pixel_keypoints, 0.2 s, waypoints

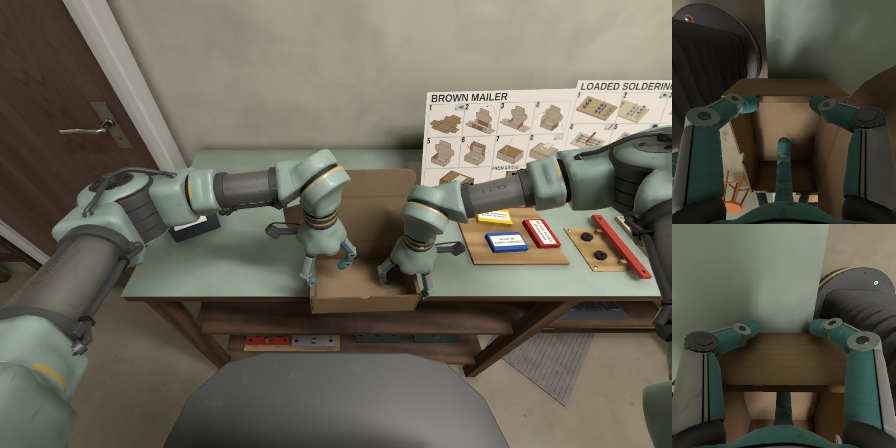R 165 130 673, 3 65 76, -47 68 -57, 65, tips 0 -40 147, 35 20 146, -36 20 147. L -30 88 617, -2 66 75, -53 -64 55, 65, tips 0 41 146, 35 -20 145, -35 -20 146. Base. Head 0 49. Camera 1461, 0 -66 -75

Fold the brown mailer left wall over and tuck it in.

R577541510575562510563608505t500501500i500500500m498503502 L478503499471535502492580495t500500501i500500501m501501500 B500500500
